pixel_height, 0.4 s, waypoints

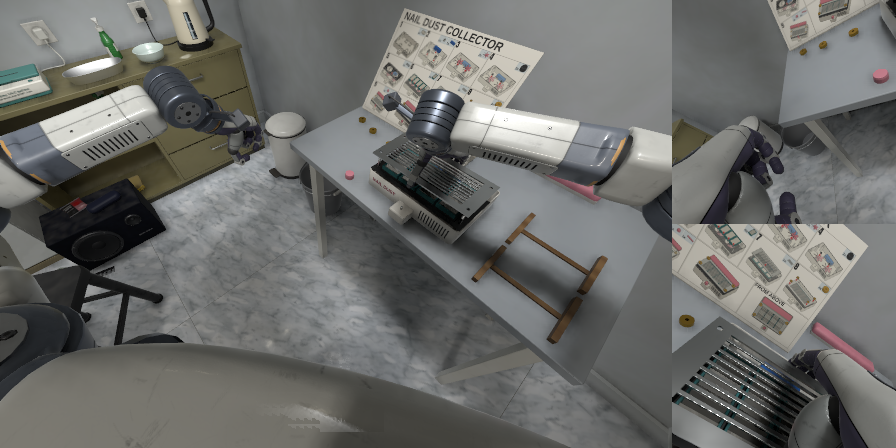R 220 423 461, -1 100 9, 75 -5 66, 96, tips 14 -21 118, 22 116 119, 4 114 121, -13 115 117, -28 107 101. L -207 418 503, 0 100 0, -37 0 -93, 11, tips 17 -29 106, 18 -66 108, 7 -43 74, -10 -40 66, -21 -40 59. Base. Head 14 54. Camera 522, 0 81 58, 100 0 0

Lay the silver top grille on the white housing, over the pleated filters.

R428170096500500500500t499504501i500493503m500497501r500498501l500500500 L250156104500500500501t500501500i500500500m500500500r500500500l500500499 B500500500 E500500
